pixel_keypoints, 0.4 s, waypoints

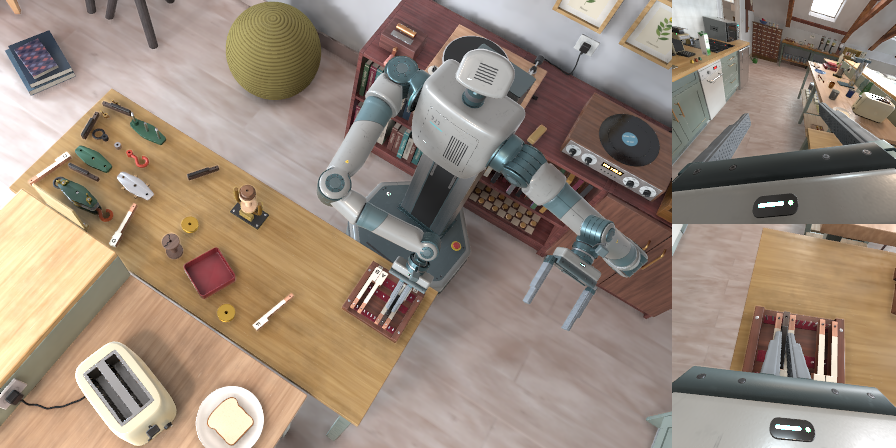R 183 266 1962, -37 76 53, -84 -52 16, 10. L 560 234 1594, -54 84 -8, -81 -54 -21, 128. Base. Camera 1945, 8 -41 -91

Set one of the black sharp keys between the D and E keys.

R570582505557624505552619504 L732573500689609500730651500 B500500500
